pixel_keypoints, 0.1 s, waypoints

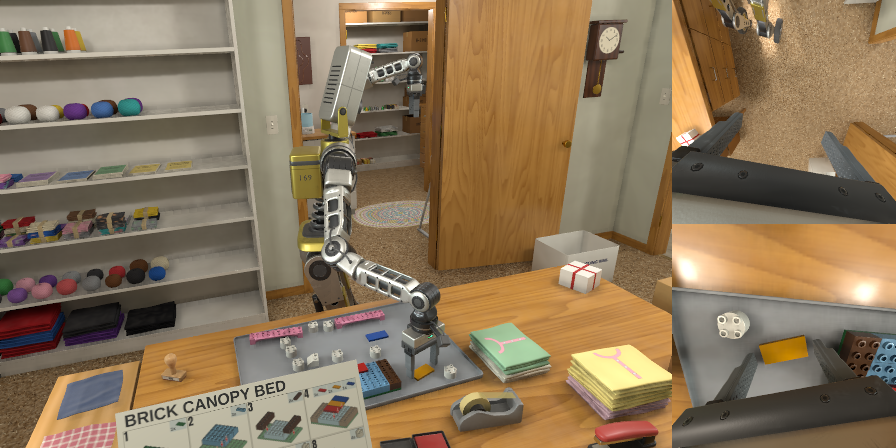R 228 376 1158, 4 94 35, -81 24 -54, 78. L 336 -481 1891, 5 94 35, -1 -35 94, 110. Base. Camera 795, -4 -94 -35

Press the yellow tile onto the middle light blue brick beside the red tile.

R585656502597702501572725502 L577290500 B500500500
